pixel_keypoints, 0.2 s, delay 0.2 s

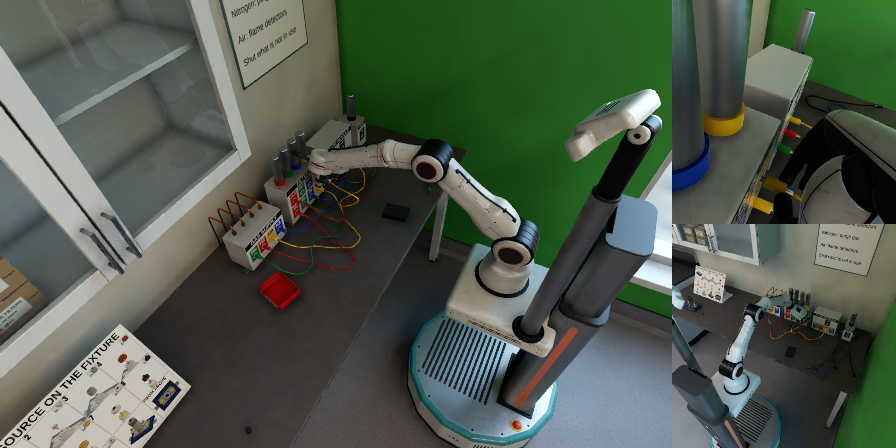R -54 -183 1683, -21 52 83, 52 -66 55, 0, tips 23 50 155, 26 81 158, 9 62 105, -14 57 94, -30 56 85. Base. Camera 2049, -7 -67 -73

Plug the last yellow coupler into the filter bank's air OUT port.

R489407501483435503485433500t507534479i507468476m500500494r500500494l501501495 B500500500
